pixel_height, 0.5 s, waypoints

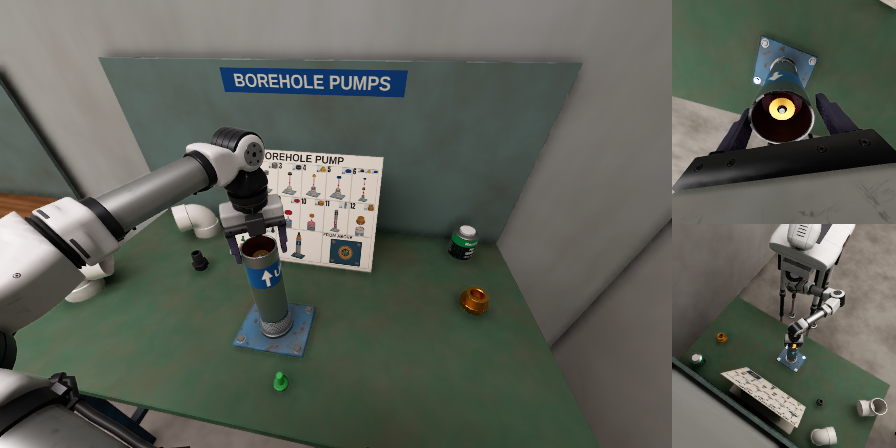R -160 372 410, -1 100 1, 93 0 37, 85. Base. Head 5 36. Camera 648, 0 59 81, 100 0 0

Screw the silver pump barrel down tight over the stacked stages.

R260250276500374499500 B500500500
